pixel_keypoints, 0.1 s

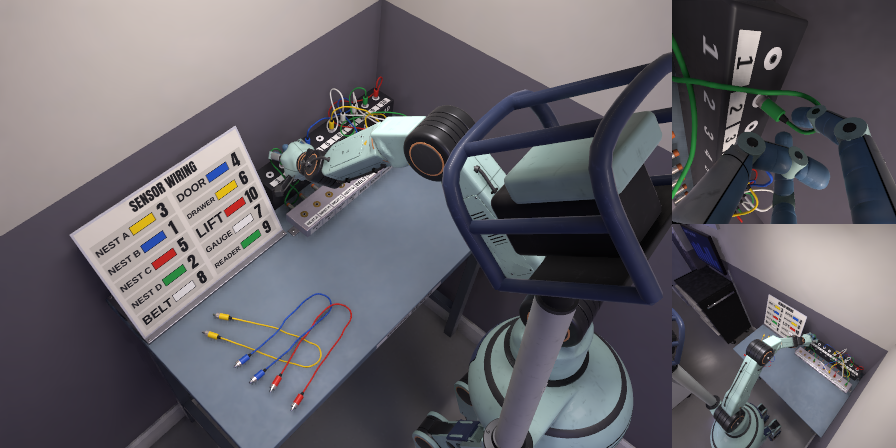R -134 -174 1514, -44 -21 87, -29 -89 -36, 26, tips 0 29 102, 15 8 147, -15 8 147. Base. Camera 1240, 0 -60 -80

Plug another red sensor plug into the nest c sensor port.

R471415476456422480451393479t500500500i500500500m500500500
